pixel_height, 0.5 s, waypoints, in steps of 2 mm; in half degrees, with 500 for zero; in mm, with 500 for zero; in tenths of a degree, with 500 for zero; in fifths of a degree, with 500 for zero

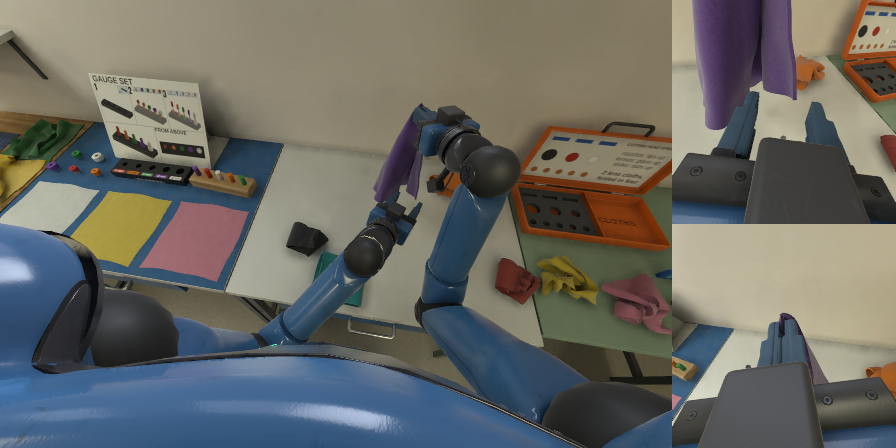R 179 327 470, -20 25 95, 98 0 21, 4. L 177 510 379, 55 28 79, 82 0 -57, 50. Base. Head 10 58. Camera 1544, 0 85 53, 100 0 0

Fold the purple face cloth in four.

R421115609500500500496 L410198513 B500500500 E501500
